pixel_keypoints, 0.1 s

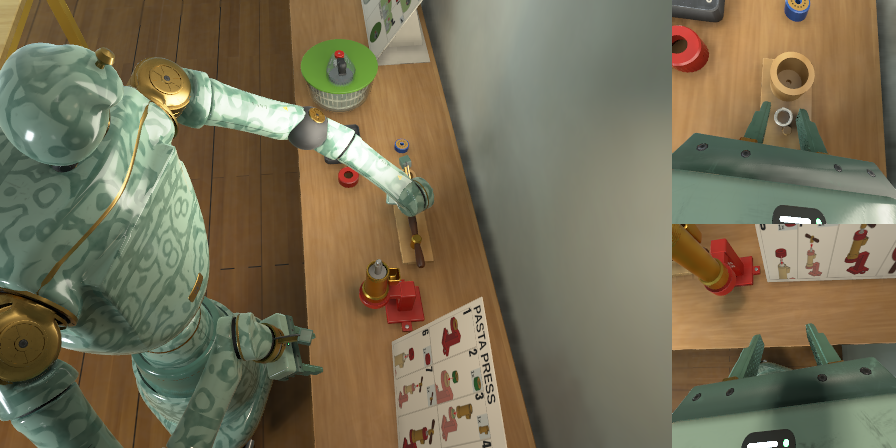R -48 256 1041, 56 31 77, 24 83 -51, 60. L 187 -78 1405, 4 -8 100, 100 7 -4, 37. Camera 1198, -1 -52 -85

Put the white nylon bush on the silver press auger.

L573457500572455500565455499
